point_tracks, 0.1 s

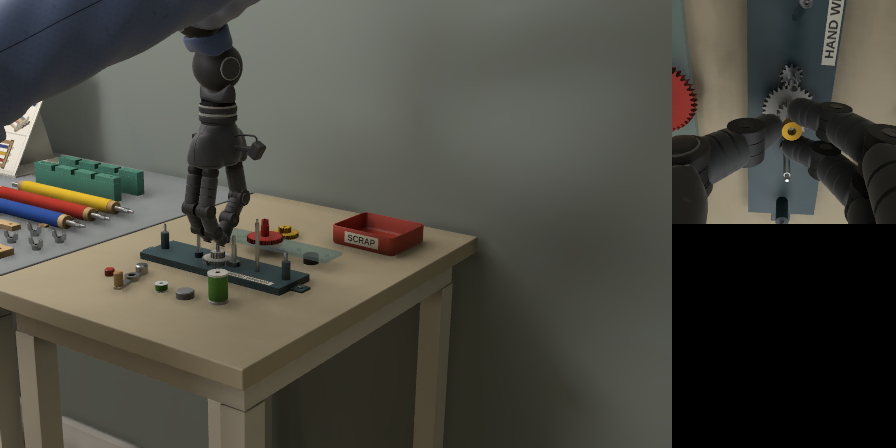R -189 10 1488, -3 96 29, -55 23 -80, 0, tips 0 -12 176, 15 12 178, -15 10 178. Base. Camera 506, 2 -96 -29
0: (217.5, 156.4, 1.454)
1: (222.4, 227.7, 1.497)
2: (214.1, 230.6, 1.480)
3: (0.000, -0.012, 0.176)
4: (0.015, 0.012, 0.178)
5: (-0.015, 0.010, 0.178)
base: (0.000, 0.000, 0.000)

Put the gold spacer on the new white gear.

0: (218.6, 157.4, 1.458)
1: (222.8, 229.1, 1.497)
2: (214.7, 231.7, 1.481)
3: (0.000, -0.009, 0.175)
4: (0.015, 0.009, 0.177)
5: (-0.015, 0.008, 0.177)
